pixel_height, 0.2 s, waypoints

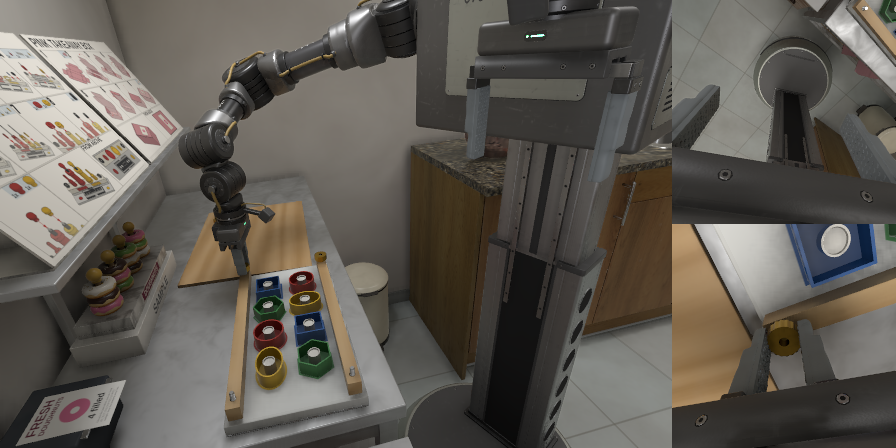R -255 438 714, 0 100 0, 4 0 -100, 26. L 185 111 350, 0 100 0, -61 0 79, 110. Base. Camera 506, -4 44 90, 100 8 0

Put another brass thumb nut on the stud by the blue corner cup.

R242265069500500500513 L529154396 B500500500
